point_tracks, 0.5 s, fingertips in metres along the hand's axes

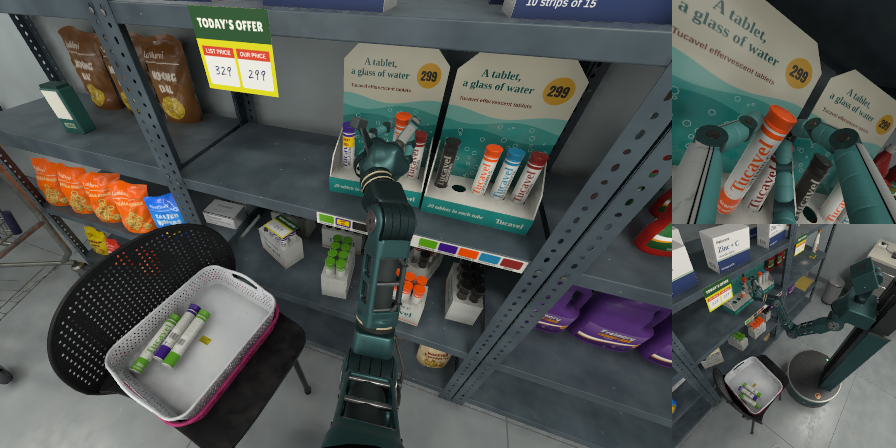R 145 -195 605, 51 -72 47, 85 38 -36, 27, tips 0 -33 158, 15 9 153, -12 7 153. Base. Head 9 43. Camera 851, 0 -74 -68
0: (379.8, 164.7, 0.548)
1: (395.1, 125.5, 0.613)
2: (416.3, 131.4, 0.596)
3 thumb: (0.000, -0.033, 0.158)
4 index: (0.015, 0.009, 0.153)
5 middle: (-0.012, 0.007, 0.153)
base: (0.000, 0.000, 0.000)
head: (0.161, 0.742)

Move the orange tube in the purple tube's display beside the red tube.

0: (379.9, 165.0, 0.549)
1: (398.6, 126.3, 0.610)
2: (413.0, 130.3, 0.599)
3 thumb: (0.000, -0.025, 0.156)
4 index: (0.015, 0.009, 0.154)
5 middle: (-0.008, 0.005, 0.151)
